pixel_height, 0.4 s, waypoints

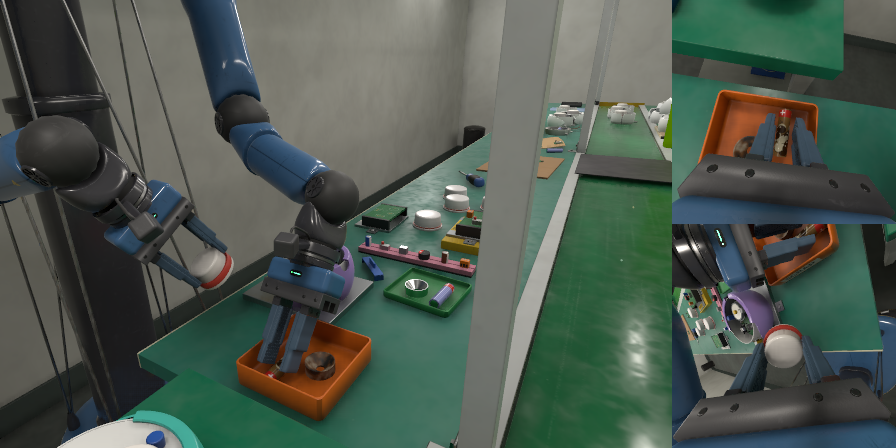R -194 260 539, 47 79 39, -54 61 -58, 49. L -80 352 442, -32 79 -52, -84 1 54, 26. Base. Camera 383, -1 36 93, 100 2 0

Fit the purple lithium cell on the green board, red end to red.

R202260123500500500492 L304322066509513485500 B500500500
